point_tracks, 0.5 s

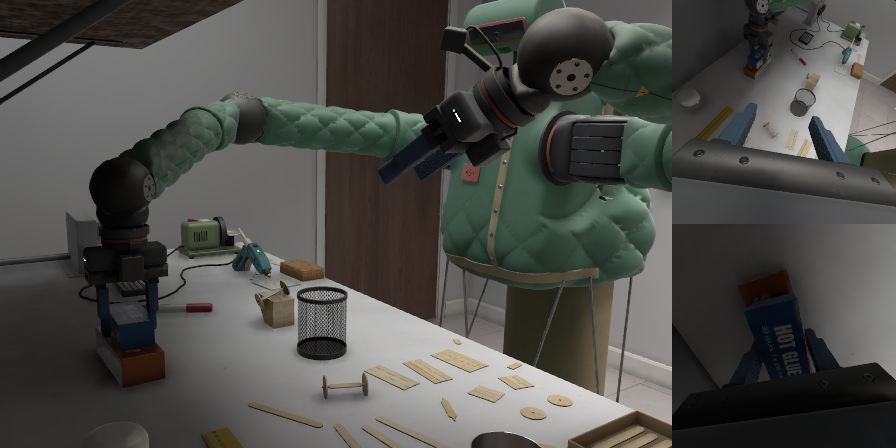R -314 152 860, -1 99 16, 85 -7 52, 55. L 87 -64 674, -65 48 59, 62 -12 78, 71. Camera 353, 1 -99 -16
0: (124.4, 245.7, 0.840)
1: (101.8, 327.5, 0.840)
2: (153.5, 319.3, 0.879)
10: (489.8, 109.1, 0.603)
11: (426.7, 167.8, 0.710)
12: (386.9, 171.2, 0.638)

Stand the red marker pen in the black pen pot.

0: (123.9, 231.8, 0.837)
1: (96.7, 314.5, 0.834)
2: (157.2, 305.7, 0.879)
10: (489.7, 109.0, 0.604)
11: (426.6, 167.8, 0.710)
12: (386.8, 171.1, 0.638)
